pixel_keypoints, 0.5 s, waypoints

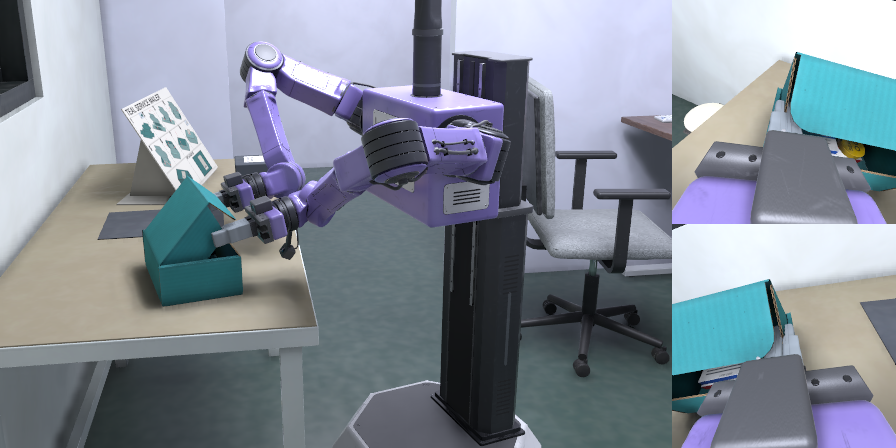R -304 -35 1633, -92 30 -25, -33 -25 91, 5. L -224 26 1444, -90 31 -31, -41 -31 86, 2. Base. Camera 585, -2 -95 -31

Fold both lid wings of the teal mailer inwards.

R412450500360476502358473498 L444486502384511508390521496 B500500500
